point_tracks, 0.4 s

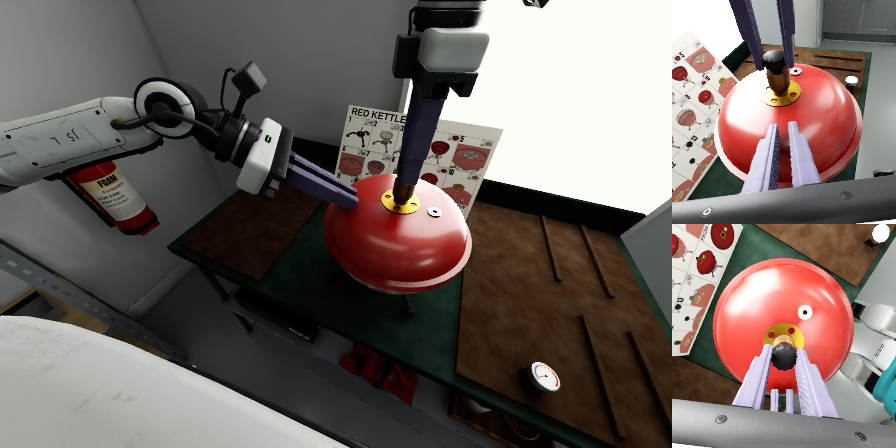R 111 -85 346, 0 70 71, -8 71 -70, 30. L 21 -46 381, 83 36 43, 5 72 -69, 13. Base. Camera 501, 0 -70 -72
0: (430.3, 77.1, 0.260)
1: (404.8, 159.6, 0.363)
2: (409.5, 176.9, 0.328)
10: (281.4, 162.7, 0.329)
11: (347.9, 202.6, 0.370)
12: (346.3, 190.2, 0.392)
base: (0.000, 0.000, 0.000)

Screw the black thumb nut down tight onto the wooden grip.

0: (430.8, 77.9, 0.261)
1: (407.3, 164.4, 0.354)
2: (407.5, 171.3, 0.341)
10: (282.9, 165.9, 0.333)
11: (347.8, 206.0, 0.374)
12: (346.2, 193.6, 0.397)
